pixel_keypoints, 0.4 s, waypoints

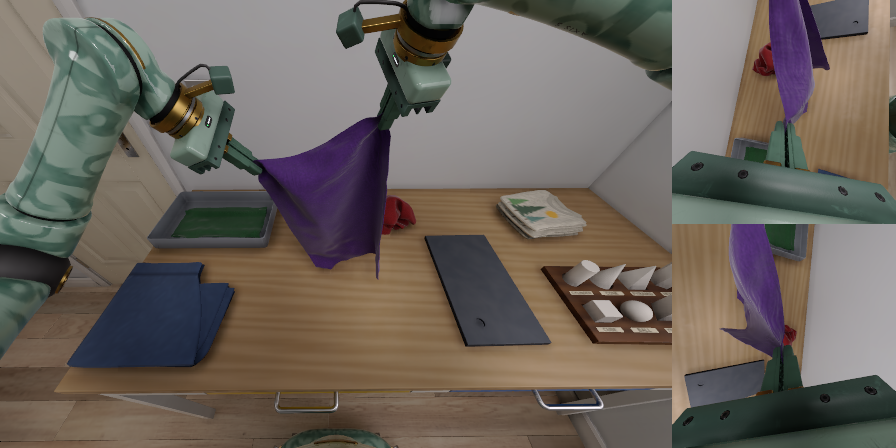R 81 -173 385, -13 28 95, -28 -93 24, 2. L -150 -105 424, 48 33 81, -5 93 -35, 2. Base. Head 0 46. Camera 599, 0 -70 -72

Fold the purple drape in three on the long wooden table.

R601241554562344544559332539 L364290434423374480424363472 B500500500 E499500
